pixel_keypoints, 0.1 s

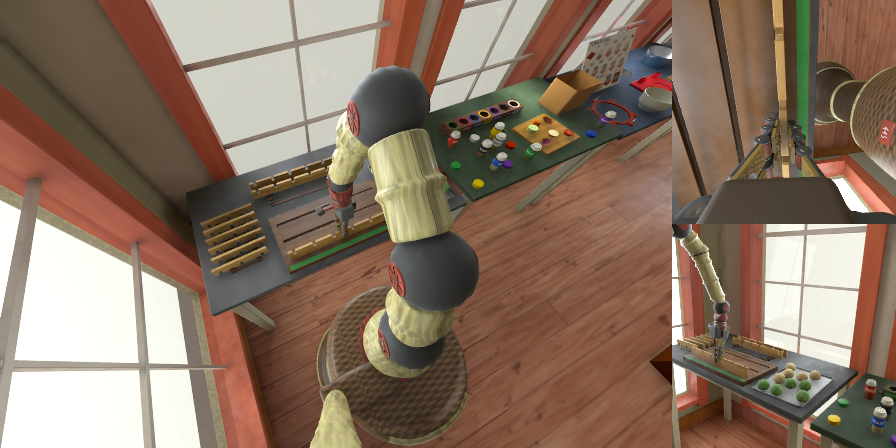R 30 30 981, 6 60 80, 43 71 -57, 10. Base. Camera 1726, 0 -50 -87

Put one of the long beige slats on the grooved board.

R506482501506507499508512506
